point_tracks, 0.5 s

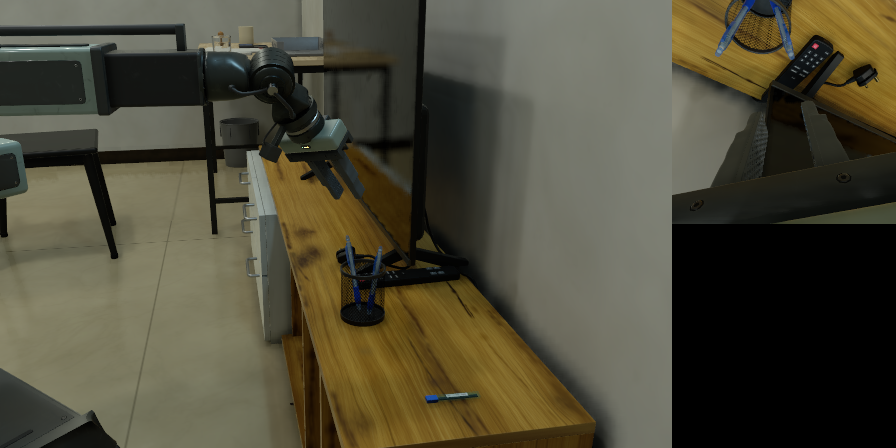R 19 -59 1125, 45 64 62, -81 -1 59, 34. Camera 551, 0 -94 -33
0: (313.7, 139.8, 1.051)
1: (358.8, 188.7, 1.109)
2: (333.5, 189.4, 1.141)

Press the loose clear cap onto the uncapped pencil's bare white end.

0: (314.3, 110.7, 1.036)
1: (359.2, 162.9, 1.094)
2: (333.5, 164.2, 1.126)
